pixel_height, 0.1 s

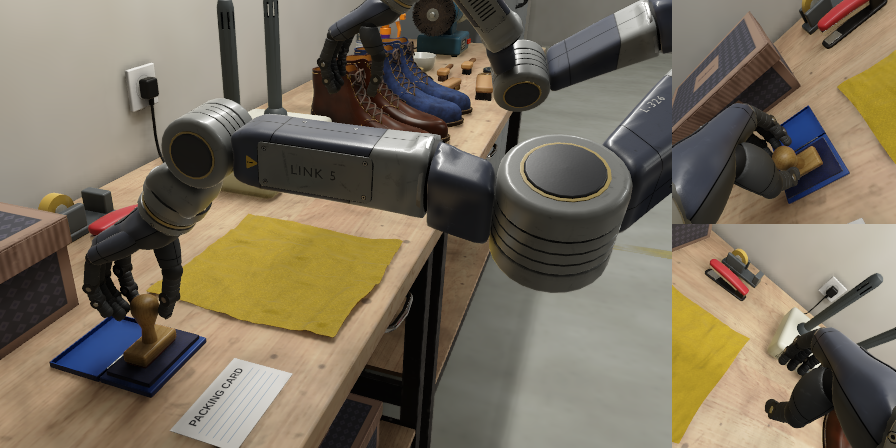R 25 231 977, 0 100 0, -93 0 38, 48, tips 15 16 124, 21 78 125, 4 78 126, -12 79 122, -28 81 109. L -212 387 603, 0 100 0, 93 0 -38, 31, tips 15 -26 124, 21 -70 126, 3 -73 125, -12 -65 122, -28 -67 110. Camera 466, 0 43 90, 100 0 0

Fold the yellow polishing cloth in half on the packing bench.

R351085234500500500501t500500500i500500500m500500500r500500500l500500500 L148302079500500500513t500508500i500494500m500497500r500488500l500489500
